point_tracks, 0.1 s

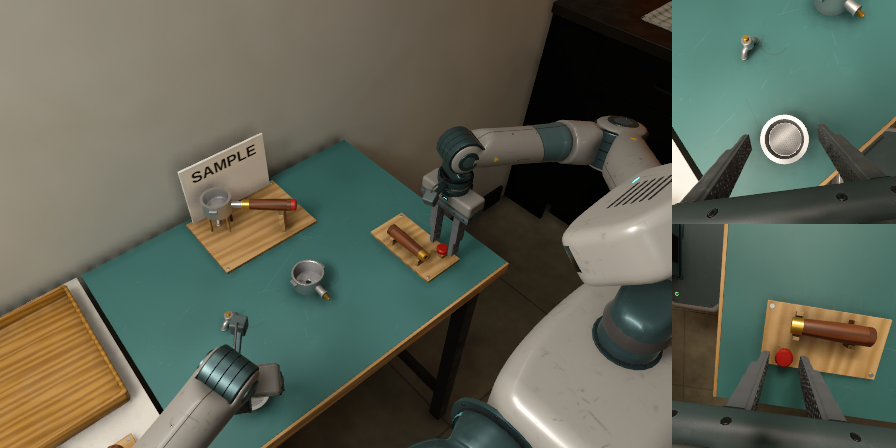R 240 41 1235, 2 70 72, -63 -55 55, 42. L -156 298 1004, -3 34 94, 99 -10 7, 96. Base. Camera 971, -2 -69 -72
0: (449.8, 202.3, 1.149)
1: (453.7, 249.5, 1.217)
2: (432.9, 233.6, 1.252)
10: (239.6, 383.8, 0.891)
11: (280.7, 384.5, 1.008)
12: (216.1, 392.4, 1.000)
base: (0.000, 0.000, 0.000)

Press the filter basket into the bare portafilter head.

0: (449.3, 206.2, 1.156)
1: (453.0, 252.8, 1.225)
2: (432.4, 236.9, 1.259)
10: (240.8, 387.1, 0.897)
11: (281.1, 386.9, 1.014)
12: (216.9, 395.0, 1.006)
